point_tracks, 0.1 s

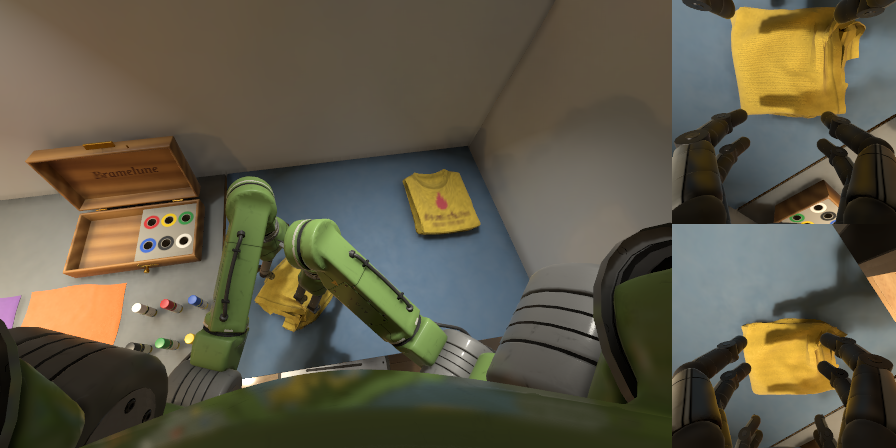R -31 143 680, 1 44 90, -56 75 -36, 81, tips 18 -49 146, 18 49 147, -18 49 147, -18 -49 147. L -142 77 712, 0 44 90, -56 75 -36, 82, tips 18 49 147, 18 -49 147, -18 -49 147, -18 49 147. Base. Head -6 63. Camera 785, 0 -45 -89
0: (318.5, 268.5, 0.572)
1: (334.0, 266.5, 0.698)
2: (309.0, 301.8, 0.662)
3: (0.018, -0.049, 0.146)
4: (0.018, 0.049, 0.147)
5: (-0.018, 0.049, 0.147)
6: (-0.018, -0.049, 0.147)
10: (267.0, 234.9, 0.604)
11: (264.0, 271.1, 0.693)
12: (290.1, 238.6, 0.730)
13: (0.018, 0.049, 0.147)
14: (0.018, -0.049, 0.147)
15: (-0.018, -0.049, 0.147)
16: (-0.018, 0.049, 0.147)
base: (0.000, 0.000, 0.000)
head: (-0.100, 1.099)

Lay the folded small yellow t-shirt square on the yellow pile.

0: (324.6, 260.3, 0.581)
1: (339.2, 259.1, 0.708)
2: (314.0, 294.8, 0.671)
3: (0.018, -0.051, 0.146)
4: (0.018, 0.051, 0.147)
5: (-0.018, 0.050, 0.147)
6: (-0.018, -0.051, 0.147)
10: (273.6, 227.1, 0.614)
11: (269.3, 264.5, 0.702)
12: (295.8, 231.6, 0.741)
13: (0.018, 0.050, 0.147)
14: (0.018, -0.051, 0.147)
15: (-0.018, -0.051, 0.147)
16: (-0.018, 0.051, 0.147)
